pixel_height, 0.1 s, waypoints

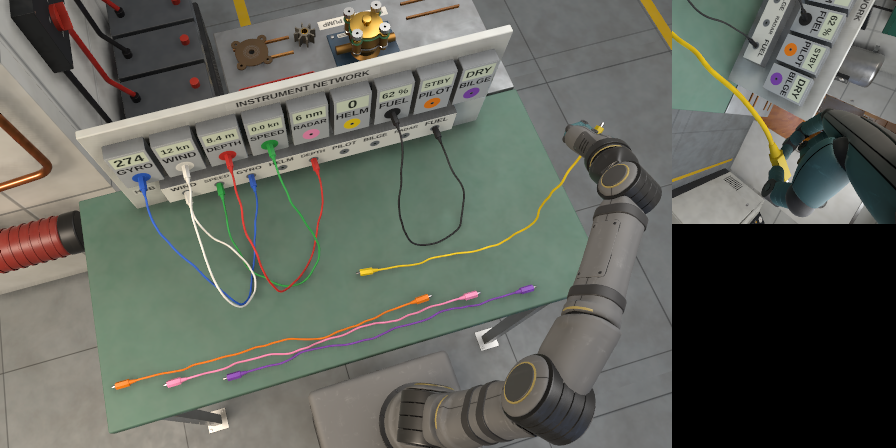R 437 833 494, 63 52 57, -74 19 64, 4, tips 15 26 91, 16 47 92, 6 37 53. Base. Camera 1181, -1 93 37, 100 1 0

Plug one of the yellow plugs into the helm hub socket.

R497150314496467533496t502514493i502488493m500500499 B500500500
